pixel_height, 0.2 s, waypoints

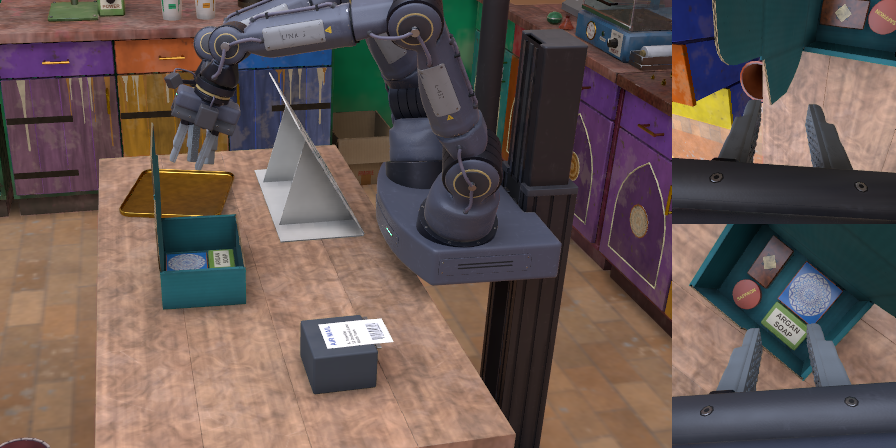R -256 683 1706, -9 94 -34, -79 14 59, 36. L -251 609 1514, -37 93 -7, 91 38 16, 36. Base. Camera 923, 1 44 90, 100 -2 0

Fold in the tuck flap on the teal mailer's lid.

R186136269490472508500 L170138334499500503500 B500500500
